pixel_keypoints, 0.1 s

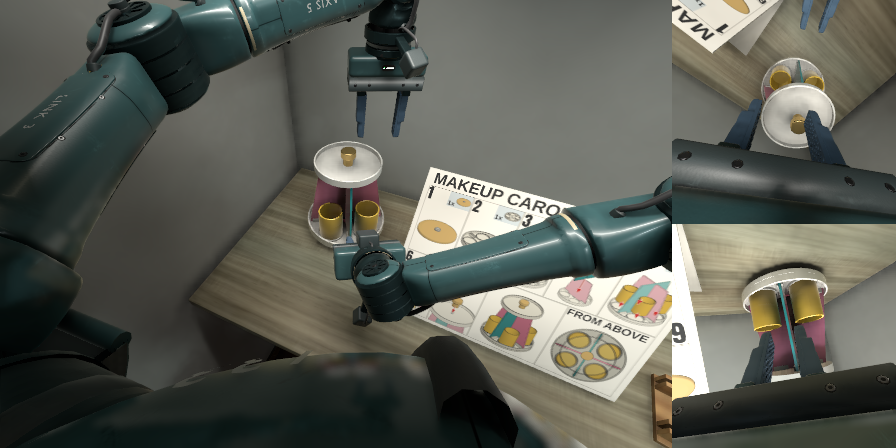R 44 36 564, -8 -22 97, -100 7 -7, 25. L 74 -166 505, 0 67 74, -100 2 -2, 50. Base. Head 19 48. Camera 585, 0 -67 -74

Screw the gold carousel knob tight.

done
